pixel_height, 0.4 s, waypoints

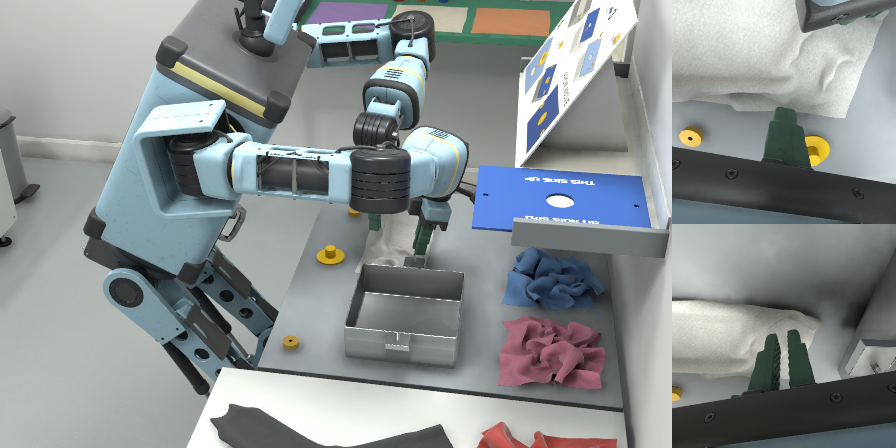R 142 988 1474, -21 98 -2, 12 1 -99, 10. L 56 976 1543, -1 100 0, -36 0 -93, 0. Base. Camera 1041, -1 53 85, 100 2 0

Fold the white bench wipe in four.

R421251042499524505490 L375244045500477500500 B500500500
